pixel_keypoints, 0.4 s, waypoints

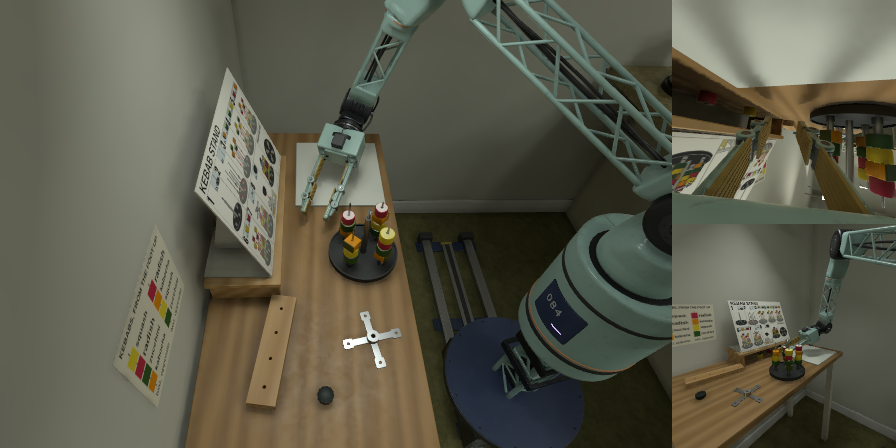R -51 -42 1088, -33 91 -26, 94 29 -19, 50. Base. Camera 874, 5 -64 -77

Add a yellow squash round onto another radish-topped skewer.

R500444494461476505479498489 B500500500
